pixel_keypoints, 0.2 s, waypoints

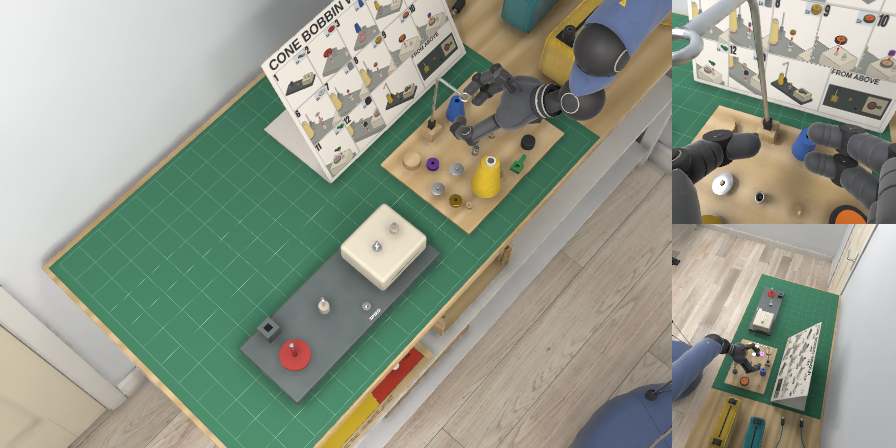R 247 -223 1658, -64 -4 77, 47 -81 35, 42, tips 0 -34 159, 15 31 160, -15 31 160. Base. Camera 2366, -6 -43 -90

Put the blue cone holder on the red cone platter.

R674309519620333518631300517t500500500i500499500m500499500 B500500500
